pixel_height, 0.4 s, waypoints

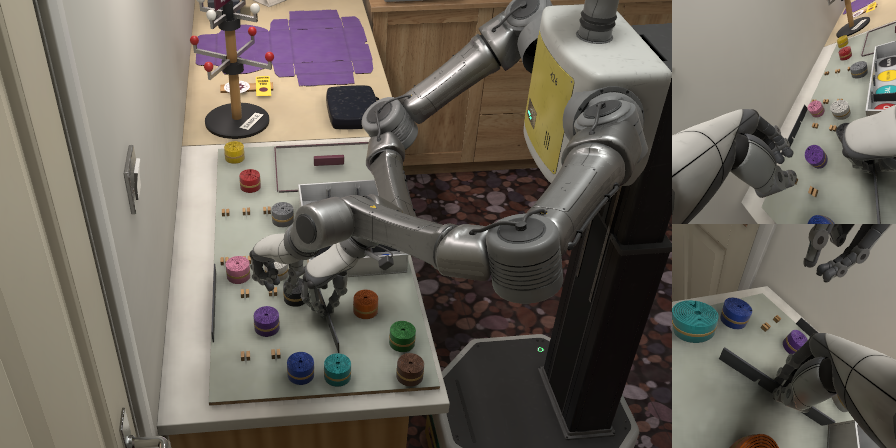R -16 1179 1209, 0 100 0, -97 0 -24, 0, tips 17 43 134, 25 58 136, 7 58 135, -11 44 70. L -100 1033 1120, 0 100 0, 84 0 -55, 18, tips 16 -34 134, 26 -68 135, 7 -68 136, -11 -43 71. Base. Camera 1217, 0 62 78, 100 0 0

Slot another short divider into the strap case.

R325295071t502516494i498491496m500492496r500500496 L273282177500493500499t500500500i500501500m500500500r500499500 B500500500
